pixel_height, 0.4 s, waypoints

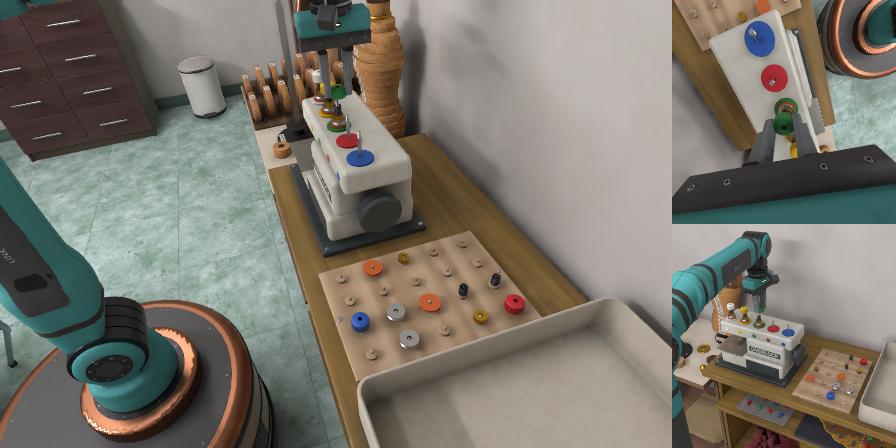R -20 285 656, 0 100 -1, -98 0 -18, 25. Camera 530, -5 67 74, 100 8 0

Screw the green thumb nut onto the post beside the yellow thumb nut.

R335088240501500500475
